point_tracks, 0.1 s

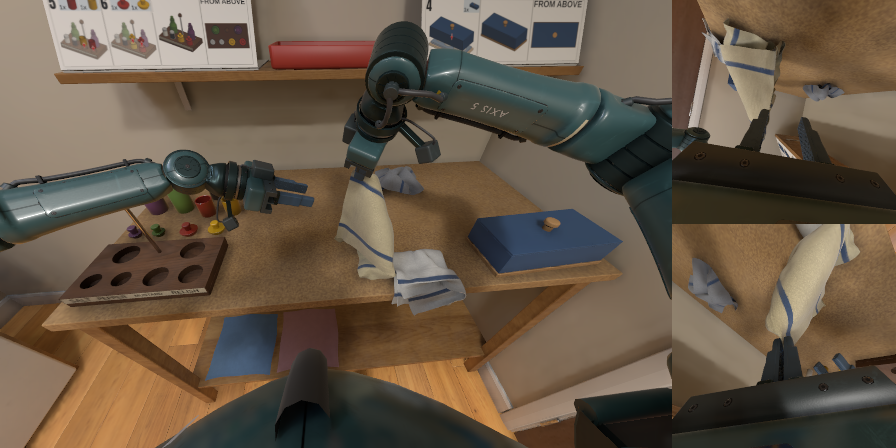R 50 -103 444, -8 34 94, -41 84 -34, 3. L -68 -63 478, 85 10 52, -35 -63 70, 42. Base. Head -6 41. Camera 476, 0 -75 -66
0: (375.5, 125.6, 0.332)
1: (362.3, 166.5, 0.448)
2: (358.0, 175.3, 0.440)
10: (243.7, 182.6, 0.416)
11: (299.9, 186.1, 0.500)
12: (307.1, 201.6, 0.457)
base: (0.000, 0.000, 0.000)
head: (-0.099, 0.722)

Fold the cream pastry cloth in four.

0: (375.6, 125.5, 0.332)
1: (362.5, 166.1, 0.448)
2: (357.8, 175.8, 0.440)
10: (243.7, 182.6, 0.416)
11: (299.9, 186.1, 0.500)
12: (307.1, 201.7, 0.457)
head: (-0.096, 0.722)
